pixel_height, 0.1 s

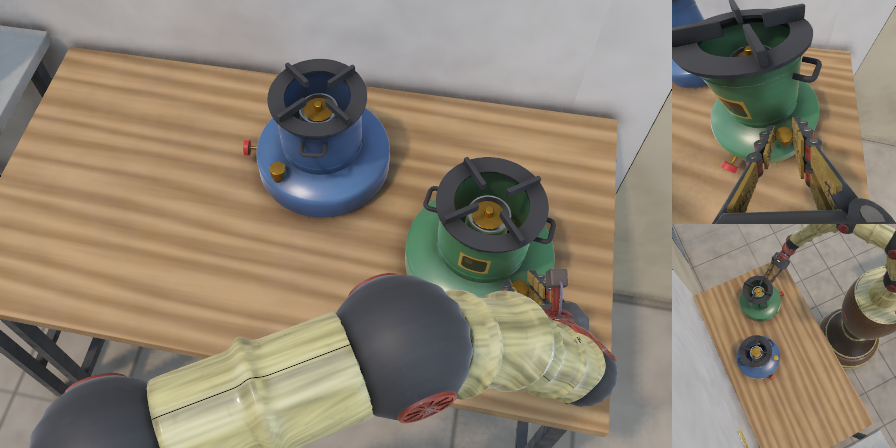R 246 1048 486, -5 69 73, 100 0 6, 27. Camera 1151, -4 86 50, 100 5 0

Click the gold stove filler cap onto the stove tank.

R520290096500501500492
